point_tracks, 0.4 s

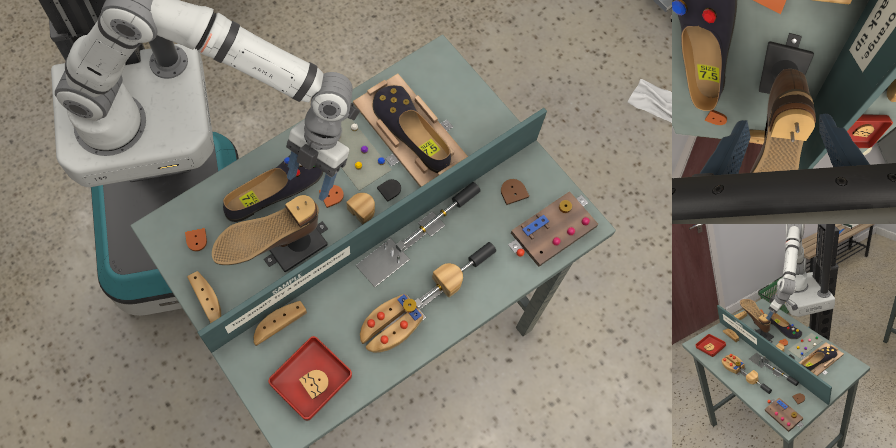R -55 -81 1741, -21 66 72, 81 54 -25, 68. Camera 1766, -4 -38 -92
0: (319.4, 137.9, 1.655)
1: (289.7, 170.5, 1.752)
2: (325.1, 193.8, 1.730)

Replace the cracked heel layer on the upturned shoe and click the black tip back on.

0: (321.3, 123.3, 1.688)
1: (295.5, 165.0, 1.777)
2: (336.7, 176.7, 1.764)
